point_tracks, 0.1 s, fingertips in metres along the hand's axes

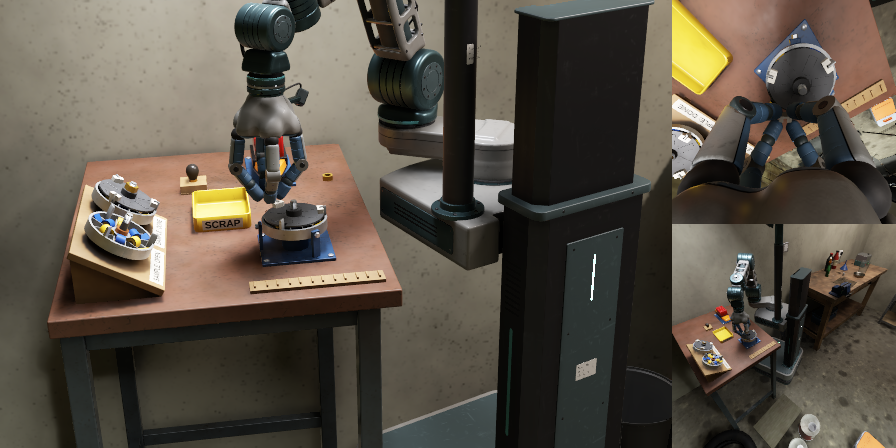R -109 -55 1650, 0 94 34, 22 34 -92, 15, tips 0 -17 156, 18 0 157, 0 18 157, -16 0 158. Base. Camera 714, -3 -92 -40
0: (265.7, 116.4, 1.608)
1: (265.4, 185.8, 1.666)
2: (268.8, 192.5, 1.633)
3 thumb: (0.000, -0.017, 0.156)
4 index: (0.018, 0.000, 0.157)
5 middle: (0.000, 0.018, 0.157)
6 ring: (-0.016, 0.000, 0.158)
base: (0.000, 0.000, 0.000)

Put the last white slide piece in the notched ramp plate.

0: (271.2, 123.4, 1.587)
1: (274.0, 193.5, 1.643)
2: (277.8, 197.6, 1.625)
3 thumb: (0.000, -0.014, 0.156)
4 index: (0.012, 0.000, 0.155)
5 middle: (0.001, 0.012, 0.154)
6 ring: (-0.012, 0.000, 0.156)
